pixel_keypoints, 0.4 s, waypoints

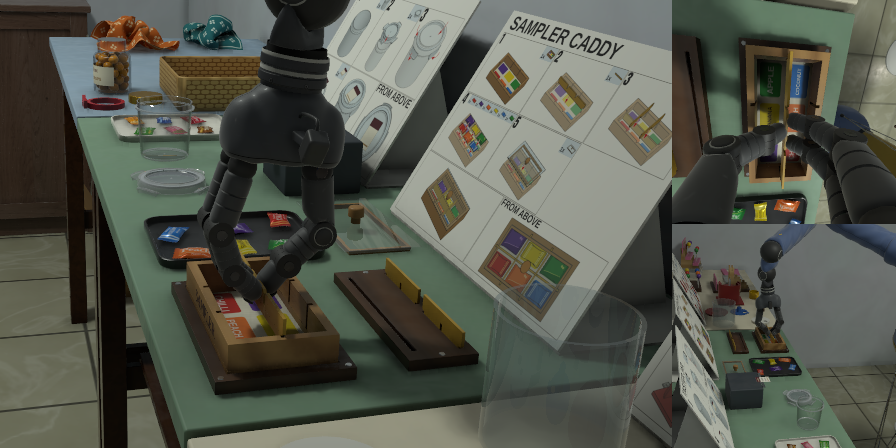R -69 46 878, -17 94 29, -93 -6 -35, 0, tips 0 -8 175, 15 12 177, -15 12 177. Camera 390, 6 -94 -32

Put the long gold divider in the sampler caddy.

R443388500t500517491i500485494m500485493
